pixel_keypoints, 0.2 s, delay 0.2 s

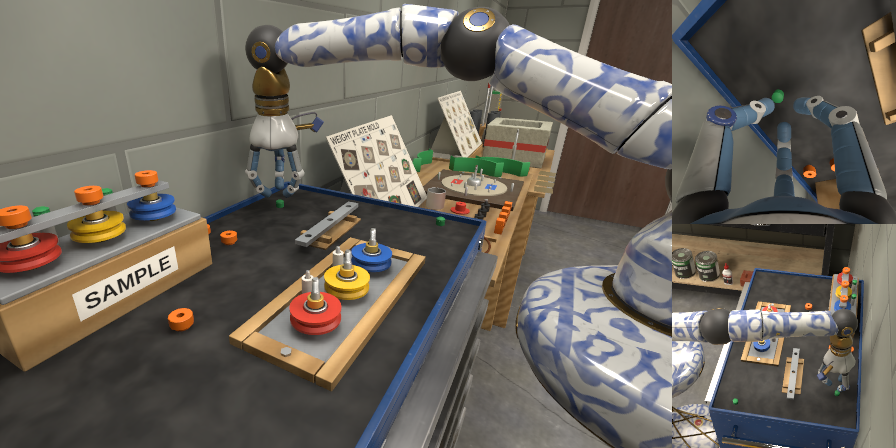R -116 -72 768, -1 86 50, 0 50 -86, 27, tips 0 -21 146, 19 11 147, -19 11 146. Base. Camera 295, 1 -91 -41

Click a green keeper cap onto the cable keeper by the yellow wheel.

R438344527444428516440441507t500500500i500500500m500500500 B500500500
